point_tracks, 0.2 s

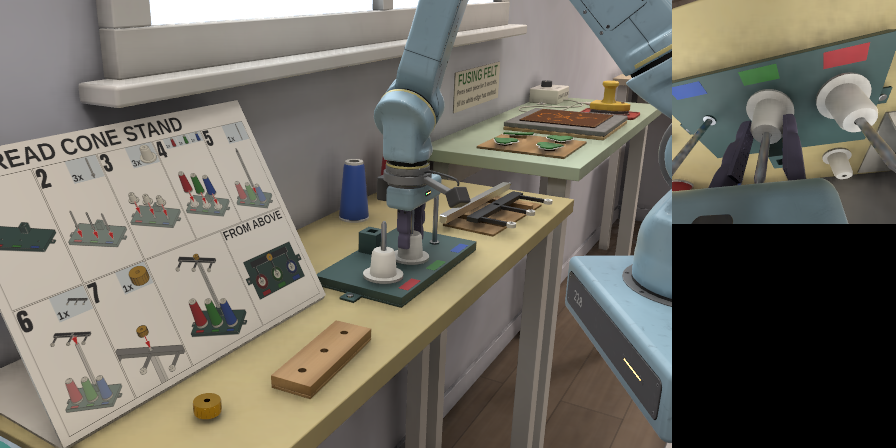R 105 23 1062, 1 95 32, -54 27 -80, 34. Camera 420, -1 -95 -32
0: (406.9, 160.4, 1.024)
1: (412.9, 233.3, 1.084)
2: (396.4, 243.6, 1.041)

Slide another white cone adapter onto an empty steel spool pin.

0: (406.8, 161.1, 1.024)
1: (415.5, 232.2, 1.091)
2: (393.5, 246.0, 1.034)
